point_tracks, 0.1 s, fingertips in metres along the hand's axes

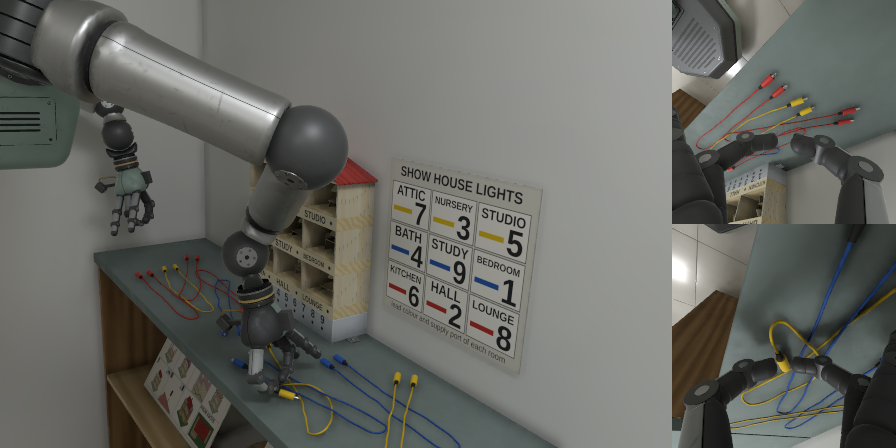R -96 272 1022, 22 96 16, 42 -24 88, 12, tips 0 -16 128, 23 103 129, 0 14 131, -23 103 129. L -491 2 1555, 22 96 20, 17 -24 96, 12, tips 0 16 129, 23 -103 129, 0 -14 130, -23 -103 129. Base. Camera 542, 4 -97 -25
0: (261.2, 318.2, 1.002)
1: (273.3, 389.7, 1.007)
2: (282.9, 380.5, 1.036)
3 thumb: (0.000, -0.016, 0.128)
4 index: (0.023, 0.103, 0.129)
5 middle: (0.000, 0.014, 0.131)
6 ring: (-0.023, 0.103, 0.129)
10: (129.8, 178.2, 1.531)
11: (145.9, 222.3, 1.570)
12: (140.1, 225.2, 1.540)
13 thumb: (0.000, 0.016, 0.129)
14 index: (0.023, -0.103, 0.129)
15 middle: (0.000, -0.014, 0.130)
16 ring: (-0.023, -0.103, 0.129)
base: (0.000, 0.000, 0.000)

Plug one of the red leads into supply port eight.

0: (261.3, 307.8, 0.998)
1: (273.3, 379.8, 1.003)
2: (283.1, 370.8, 1.032)
5 middle: (0.000, 0.015, 0.131)
10: (129.6, 178.2, 1.531)
11: (145.8, 222.3, 1.570)
12: (140.0, 225.3, 1.539)
14 index: (0.023, -0.102, 0.129)
16 ring: (-0.023, -0.102, 0.129)
